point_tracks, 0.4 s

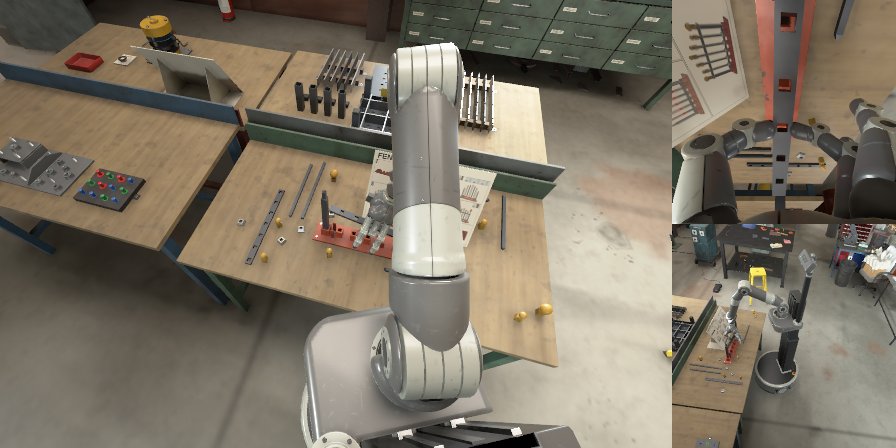R 123 1 1069, -26 46 85, -28 80 -52, 17, tips 0 -23 158, 30 94 176, 0 17 161, -30 95 176. Base. Head -10 58. Camera 1051, 0 -53 -85
0: (383.4, 205.9, 0.967)
1: (371.2, 219.2, 1.079)
2: (368.8, 227.6, 1.059)
3: (0.000, -0.023, 0.158)
4: (0.030, 0.094, 0.176)
5: (0.000, 0.017, 0.161)
6: (-0.030, 0.095, 0.176)
base: (0.000, 0.000, 0.000)
head: (-0.176, 1.014)

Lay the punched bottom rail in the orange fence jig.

0: (382.2, 210.1, 0.987)
1: (369.9, 224.4, 1.095)
2: (368.5, 229.4, 1.083)
3: (0.000, -0.008, 0.150)
5: (0.000, -0.006, 0.146)
